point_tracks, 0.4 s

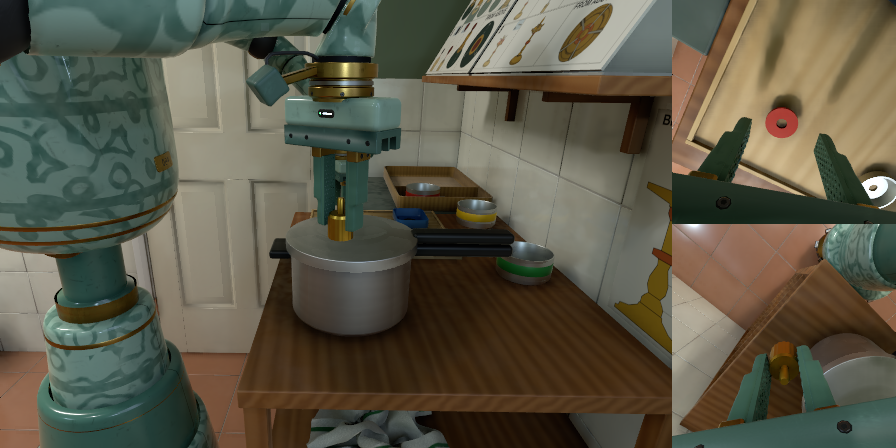R 4 -9 445, -1 95 32, -81 -19 55, 26. L 12 -51 1077, -1 94 33, 30 32 -90, 60. Base. Camera 1207, 1 -94 -33
0: (340.1, 96.8, 0.406)
1: (357.0, 218.4, 0.432)
2: (322.1, 210.5, 0.457)
10: (340.6, 157.2, 1.037)
11: (344.8, 207.9, 1.042)
12: (335.1, 199.2, 1.113)
base: (0.000, 0.000, 0.000)

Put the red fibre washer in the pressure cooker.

0: (340.1, 96.6, 0.406)
1: (346.8, 215.9, 0.439)
2: (331.5, 212.5, 0.450)
10: (340.1, 167.0, 1.048)
11: (343.6, 216.5, 1.057)
12: (335.4, 208.6, 1.119)
